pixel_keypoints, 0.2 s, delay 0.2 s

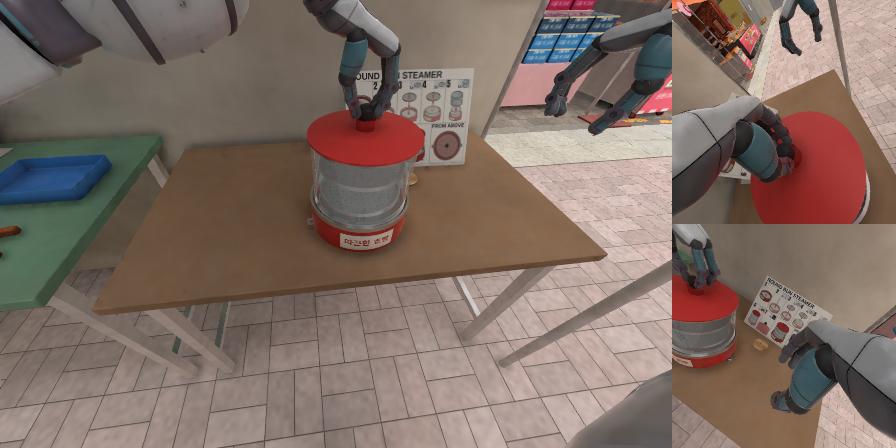R 421 -192 425, -17 72 68, -30 -69 66, 54, tips 21 21 153, 34 95 155, 9 96 154. L 58 -226 475, 0 68 73, -91 30 -28, 21, tips 21 -38 153, 34 -80 155, 8 -78 154. Base. Camera 494, 0 -69 -73

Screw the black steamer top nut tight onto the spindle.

R812204499764348495720321503t500500500i500501500m500501500 L537209503523324517537325485t503468488i497517494m500513494 B500500500
